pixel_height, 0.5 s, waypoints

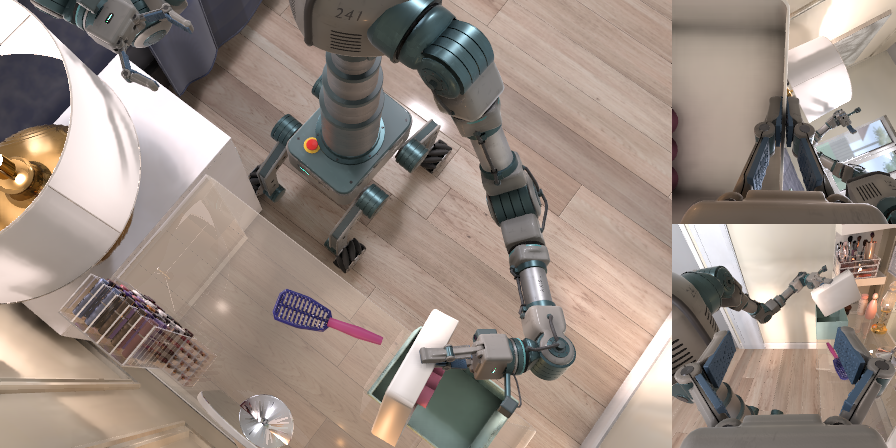R -259 1014 499, 87 7 -49, -49 10 -86, 96. L 150 1196 40, -99 -14 -2, 11 -88 47, 2. Camera 1531, 0 98 22, 100 0 0

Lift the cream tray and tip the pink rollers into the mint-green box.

R173057518500500500500 L469380325527500553498
